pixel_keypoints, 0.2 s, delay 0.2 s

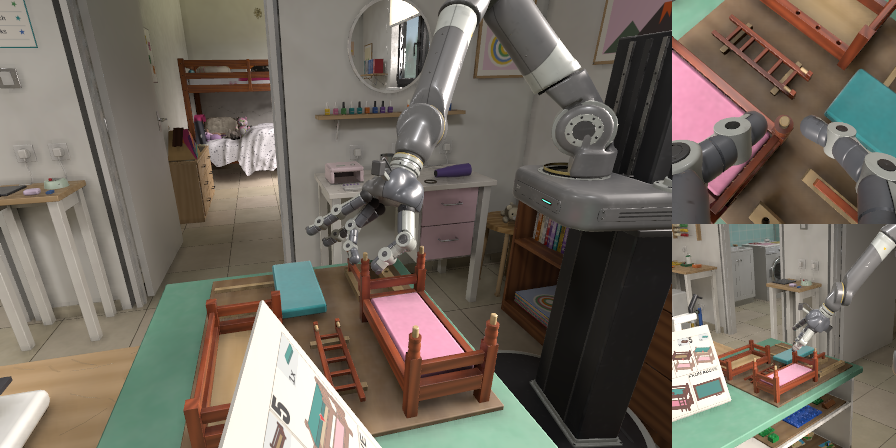R 58 60 666, -40 90 -18, -77 -23 60, 27, tips 0 -26 176, 30 123 158, 0 24 178, -30 122 160. Base. Camera 438, -2 -93 -36

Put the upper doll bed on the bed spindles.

R542458474533553460507542457t500500500i500501499m500500500r500503496
